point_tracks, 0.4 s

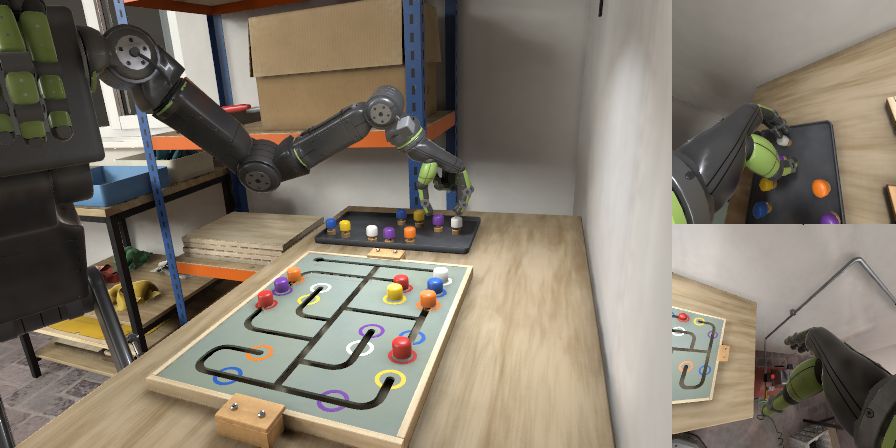R -232 -79 362, 8 95 31, 63 19 -75, 96, tips 15 -12 123, 21 106 124, 4 106 125, -13 107 122, -28 104 102. L 207 -31 892, 7 95 31, -100 8 -3, 39, tips 15 -20 124, 24 -74 125, 6 -74 125, -10 -40 66, -21 -39 60. Base. Camera 329, -8 -95 -31
0: (-10.4, -53.3, 0.325)
1: (27.1, 119.2, 0.406)
2: (48.9, 123.3, 0.318)
3: (0.015, -0.012, 0.123)
4: (0.021, 0.106, 0.124)
5: (0.004, 0.106, 0.125)
6: (-0.013, 0.107, 0.122)
7: (-0.028, 0.104, 0.102)
10: (442.7, 144.3, 0.855)
11: (427.4, 208.2, 0.891)
12: (457.9, 205.6, 0.893)
13: (0.015, -0.020, 0.124)
14: (0.024, -0.074, 0.125)
15: (0.006, -0.074, 0.125)
16: (-0.010, -0.040, 0.066)
17: (-0.021, -0.039, 0.060)
base: (0.000, 0.000, 0.000)

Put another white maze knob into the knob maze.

0: (-10.4, -53.3, 0.325)
1: (27.0, 119.1, 0.406)
2: (48.8, 123.3, 0.319)
10: (456.0, 145.7, 0.880)
11: (440.6, 208.0, 0.915)
12: (469.8, 205.2, 0.919)
